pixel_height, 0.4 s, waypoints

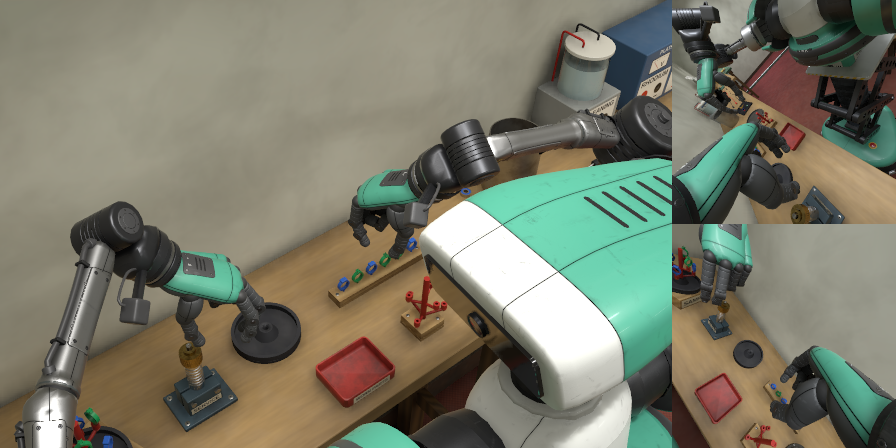R 55 783 761, 0 100 1, -86 -1 51, 17, tips 15 25 124, 15 69 126, 6 44 75, -10 40 66, -21 39 60. L -151 809 628, 0 100 -1, -97 0 -25, 43, tips 15 -18 124, 23 -76 126, 6 -76 126, -10 -40 66, -21 -39 59. Base. Camera 1020, 0 70 72, 100 1 0

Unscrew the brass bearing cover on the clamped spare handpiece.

R378243237500500500499t500500500i499500500m500501500r500500500l500500500 L185325177500549500501t500500500i500500500m500499500r499500500l500500500 B500500500
